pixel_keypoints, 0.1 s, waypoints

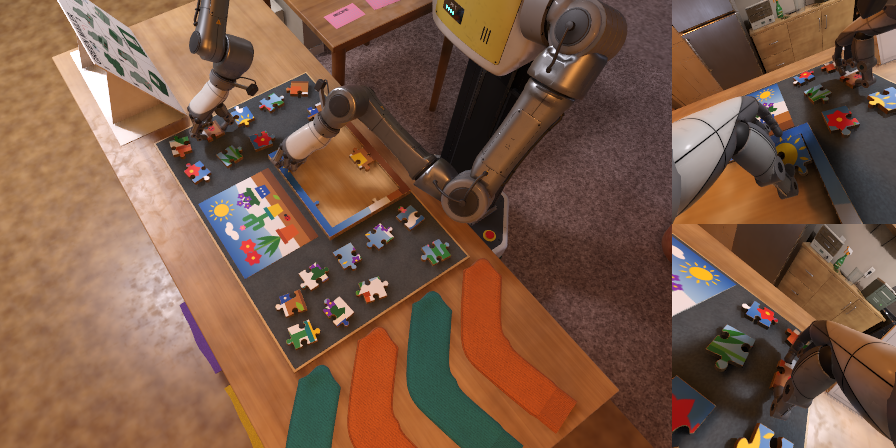R -323 -240 1324, 0 50 87, -83 48 -28, 25, tips 15 21 123, 17 78 124, 7 47 74, -11 45 66. L -108 -167 1262, -17 27 95, 80 -52 30, 30, tips 14 -19 122, 17 -83 123, 7 -47 79, -11 -44 69. Base. Camera 1896, 0 -49 -87

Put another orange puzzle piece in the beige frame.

R367313494383358493373366496t501509498i501492497m500500498r500500499 L460351508470386504450401502t500500500i499500501m500500501r500501501 B501501500
